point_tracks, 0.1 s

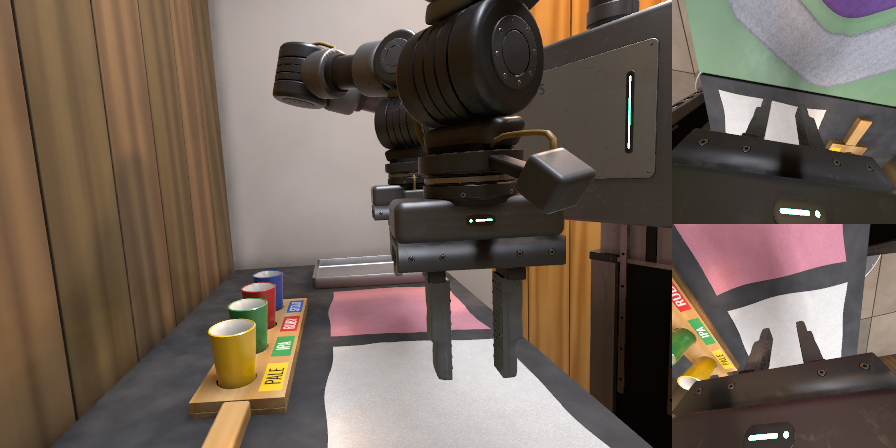R 114 62 584, 6 99 12, 100 -6 -3, 35. L 103 100 297, 6 99 12, -100 6 5, 35. Base. Camera 266, -7 -99 -12
0: (409.3, 183.3, 0.569)
1: (394.2, 266.1, 0.584)
2: (431.4, 264.0, 0.583)
10: (468.7, 196.5, 0.282)
11: (435.6, 358.2, 0.298)
12: (509.9, 355.2, 0.295)
base: (0.000, 0.000, 0.000)

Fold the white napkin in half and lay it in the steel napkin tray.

0: (409.5, 188.1, 0.570)
1: (394.3, 270.7, 0.585)
2: (431.5, 268.6, 0.583)
10: (467.1, 204.2, 0.288)
11: (434.6, 362.4, 0.304)
12: (507.5, 359.5, 0.301)
